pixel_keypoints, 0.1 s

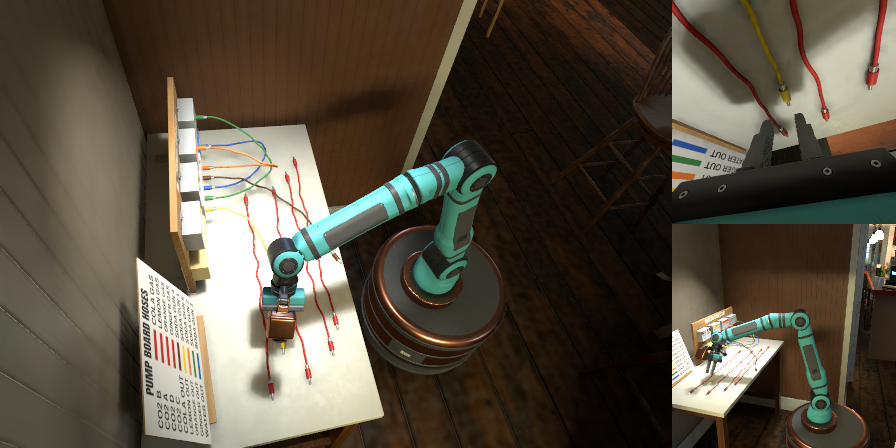R -149 288 1195, -9 91 41, 99 4 12, 28. Camera 1229, 12 -58 -81

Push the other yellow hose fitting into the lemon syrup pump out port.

R448608504438661504455662504
